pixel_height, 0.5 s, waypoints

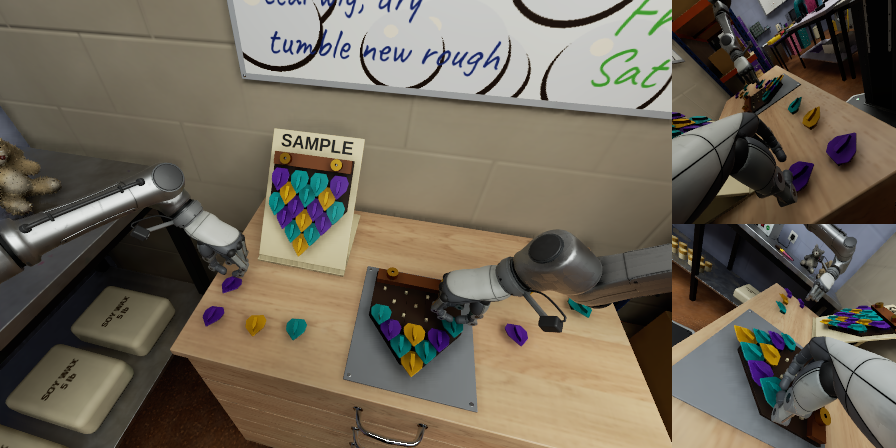R 231 588 339, 2 100 2, -95 1 30, 0, tips 18 40 122, 20 58 124, 7 49 67, -11 47 60. L -237 589 454, 4 100 -6, -97 5 25, 5, tips 17 -36 122, 19 -67 123, 7 -46 79, -11 -43 71. Base. Camera 636, 0 69 72, 100 0 0

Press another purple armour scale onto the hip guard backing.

R452318048t502511495i502490494m500500500r499500499 L229272046500500500501t500500500i500500500m500500500r500500500 B500500500
